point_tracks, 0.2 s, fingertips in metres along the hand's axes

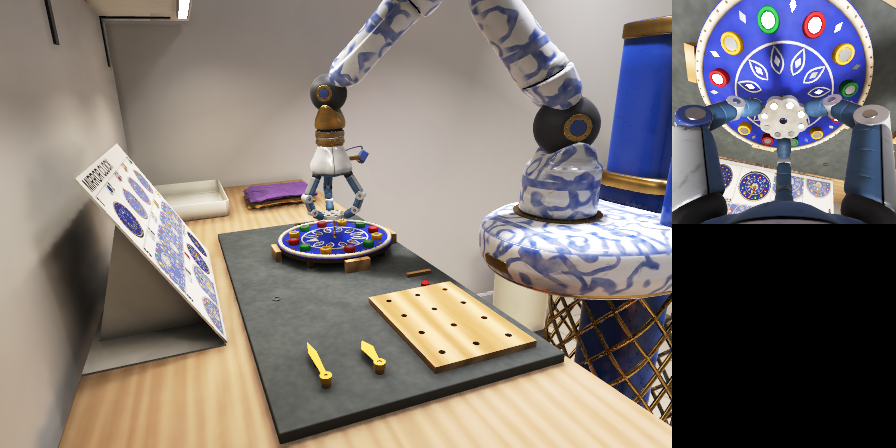R -7 -20 953, 3 96 29, 16 28 -95, 52, tips 0 -35 139, 30 17 137, -29 17 137. Base. Camera 1176, -4 -95 -29
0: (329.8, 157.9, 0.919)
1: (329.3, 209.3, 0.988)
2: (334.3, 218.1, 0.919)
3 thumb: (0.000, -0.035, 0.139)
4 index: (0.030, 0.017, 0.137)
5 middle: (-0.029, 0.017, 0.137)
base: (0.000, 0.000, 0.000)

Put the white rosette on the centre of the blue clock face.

0: (330.4, 158.3, 0.920)
1: (330.7, 210.4, 0.982)
2: (334.6, 217.4, 0.927)
3 thumb: (0.000, -0.031, 0.137)
4 index: (0.024, 0.014, 0.135)
5 middle: (-0.024, 0.014, 0.135)
